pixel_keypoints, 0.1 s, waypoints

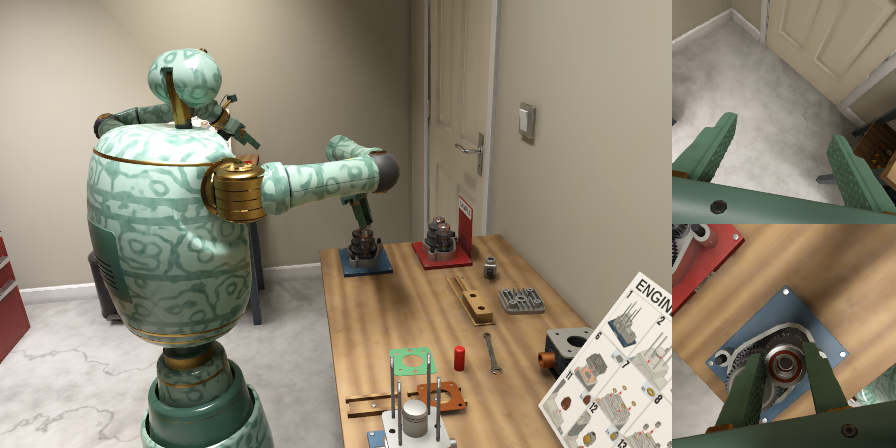R 84 -6 1488, 31 92 24, -43 37 -83, 33. L -291 -272 1776, 59 47 65, 61 26 -75, 79. Base. Camera 691, -6 -93 -37

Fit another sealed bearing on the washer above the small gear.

R515437502529494493526498511 L388346501421382500406375500 B500500500
